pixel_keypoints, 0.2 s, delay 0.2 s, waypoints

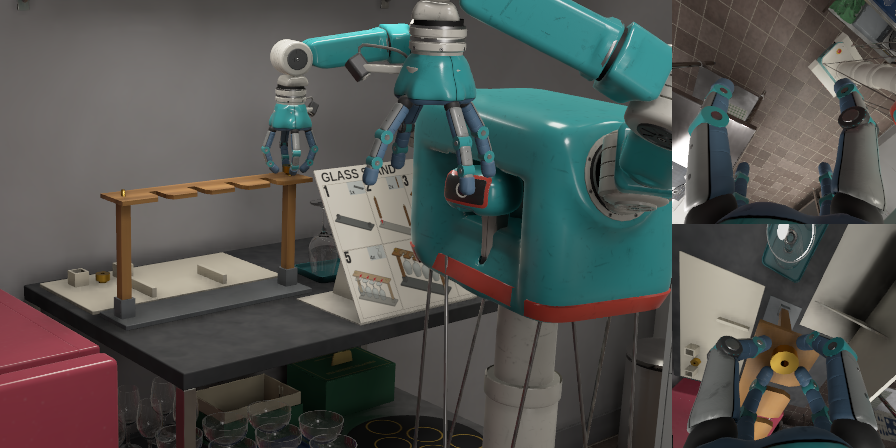R -92 -113 2209, -3 97 23, 28 22 -93, 41, tips 0 -27 123, 27 0 123, 0 27 123, -27 0 123. L 102 -57 1204, -3 97 23, -43 -22 87, 126, tips 0 73 123, 73 0 123, 0 -73 123, -73 0 123. Base. Camera 656, 3 -97 -23

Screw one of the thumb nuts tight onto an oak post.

R454324500440412491466415509t500503501i495500500m500497501r505500500 L599253500561403500629439500 B500500500
